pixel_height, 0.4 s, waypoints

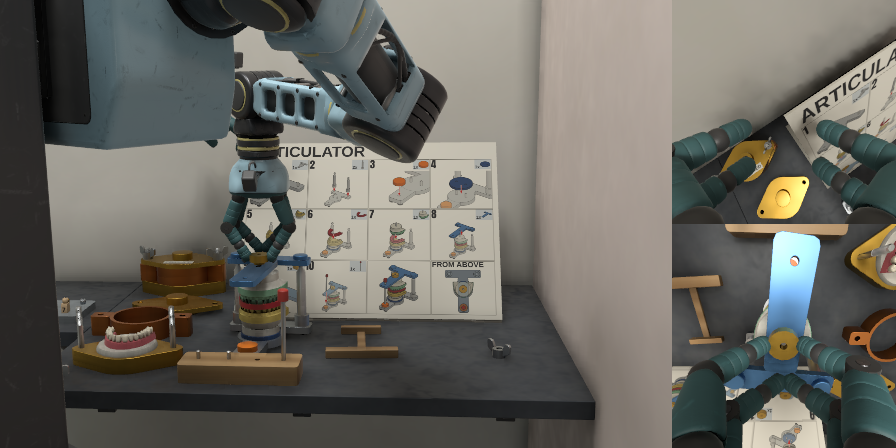R -112 262 1179, -1 100 2, -100 -1 6, 20, tips 19 -18 131, 19 18 131, -19 6 127, -19 -5 127. L -170 129 1409, 31 79 53, 78 11 -62, 49, tips 18 33 116, 19 -33 116, -19 -32 116, -19 32 116. Base. Camera 398, 0 19 98, 100 1 0

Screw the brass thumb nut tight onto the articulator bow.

R270252133500623500485t500516494i500476489m500490495r500511495 L234141270500500500501t500499500i500500500m500500500r500500501 B500500500
